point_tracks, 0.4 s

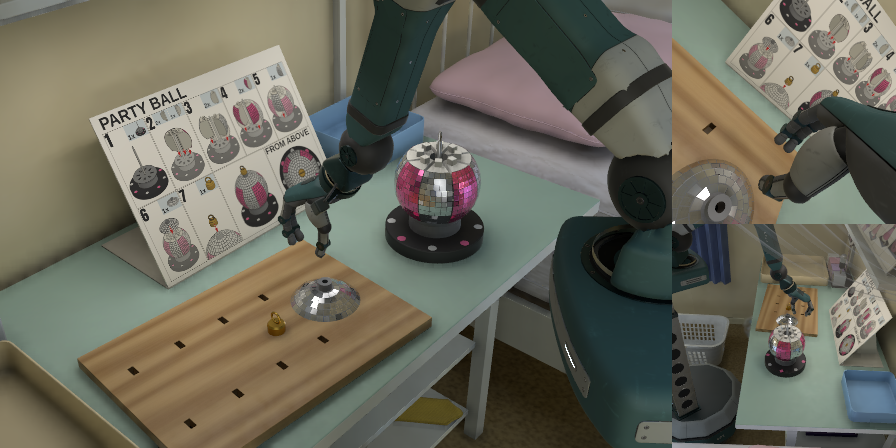R -45 30 1317, 2 84 55, -70 -38 60, 41, tips 15 19 124, 24 75 125, 7 75 125. Base. Camera 833, -1 -84 -55
0: (303.9, 176.3, 1.251)
1: (320.0, 249.1, 1.298)
2: (293.8, 234.1, 1.335)
3: (0.015, 0.019, 0.124)
4: (0.024, 0.075, 0.125)
5: (0.007, 0.075, 0.125)
base: (0.000, 0.000, 0.000)

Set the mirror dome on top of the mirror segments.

0: (321.6, 200.2, 1.211)
1: (337.9, 274.1, 1.259)
2: (309.3, 258.3, 1.295)
3: (0.016, 0.018, 0.124)
